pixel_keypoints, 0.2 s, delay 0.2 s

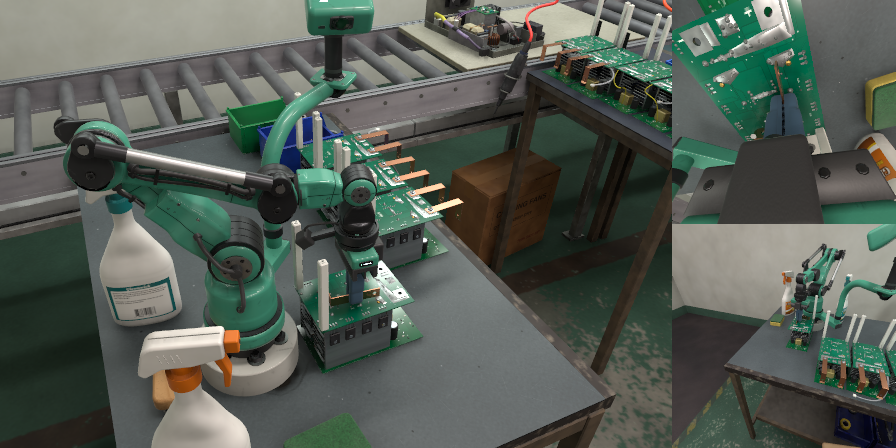R 26 96 811, 0 80 60, 30 57 -76, 0. Camera 673, 0 -80 -60

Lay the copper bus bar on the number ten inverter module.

R519503503512589514523619492
